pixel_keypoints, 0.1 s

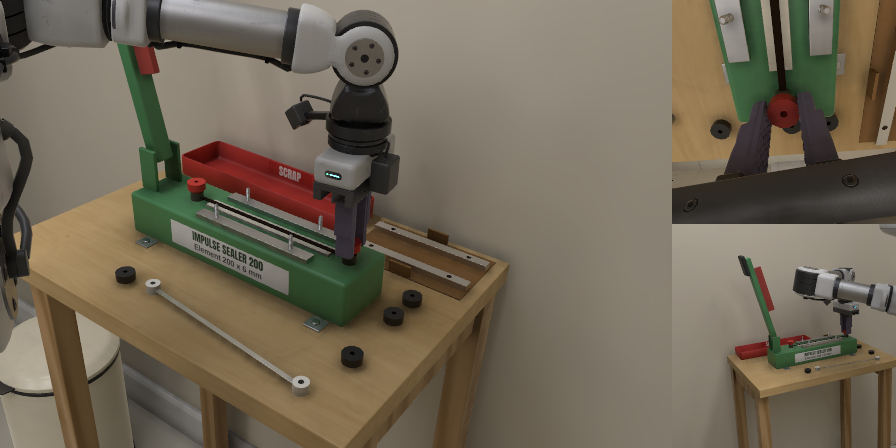R 18 20 771, -4 87 49, 45 -42 79, 23. Base. Camera 487, 5 -87 -49

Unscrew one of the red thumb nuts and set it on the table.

R520381500503541492525508507 B500500500
